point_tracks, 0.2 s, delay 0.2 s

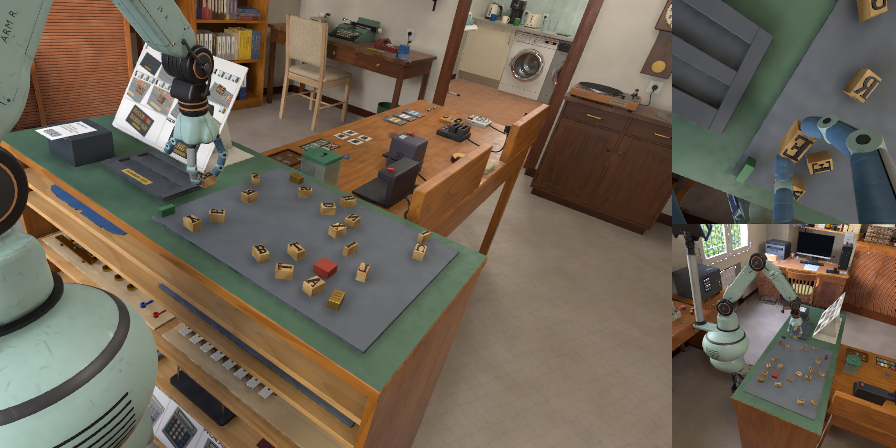R -307 -118 1022, -7 79 60, 82 39 -41, 93, tips 0 -111 126, 23 13 147, -23 13 147. Base. Camera 1412, 14 -85 -51
0: (194.9, 123.1, 0.949)
1: (184.1, 163.4, 1.045)
2: (218.7, 180.4, 0.999)
3: (0.000, -0.111, 0.126)
4: (0.023, 0.013, 0.147)
5: (-0.023, 0.013, 0.147)
base: (0.000, 0.000, 0.000)

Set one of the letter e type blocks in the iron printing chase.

0: (194.9, 123.1, 0.949)
1: (186.3, 164.5, 1.042)
2: (216.2, 179.2, 1.002)
4: (0.015, 0.013, 0.145)
5: (-0.015, 0.012, 0.145)
base: (0.087, -0.029, -0.002)
